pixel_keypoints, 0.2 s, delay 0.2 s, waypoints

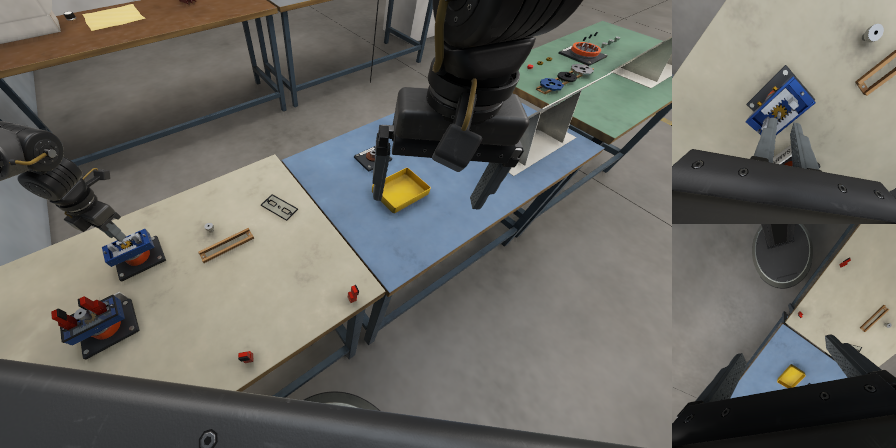R 113 -38 362, 0 59 81, -99 -9 7, 110. L -570 26 760, 0 58 81, 92 31 -23, 20. Camera 762, 0 -59 -81

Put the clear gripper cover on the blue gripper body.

R623318497643459498537445498 L252469504290515506276510502
